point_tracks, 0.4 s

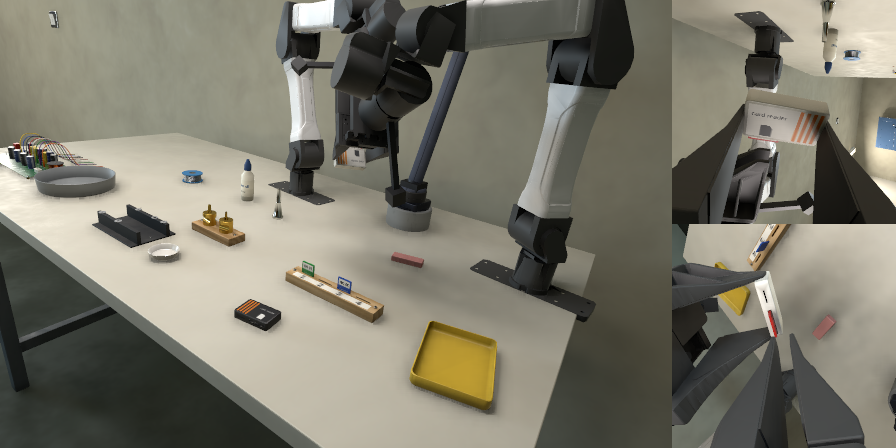R 23 -177 723, 3 97 -25, -33 25 91, 10. L 26 -113 684, -37 11 92, -93 -5 -36, 54. Camera 335, 10 -92 -37
0: (345.5, 64.6, 0.754)
1: (351.0, 119.3, 0.709)
2: (344.8, 127.3, 0.737)
10: (384.9, 133.5, 0.573)
11: (329.9, 153.3, 0.671)
12: (370.5, 158.1, 0.698)

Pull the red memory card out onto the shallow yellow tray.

0: (348.0, 75.3, 0.747)
1: (355.7, 130.6, 0.701)
2: (349.0, 138.6, 0.728)
10: (385.0, 133.5, 0.573)
11: (332.8, 153.7, 0.672)
12: (367.9, 157.8, 0.696)
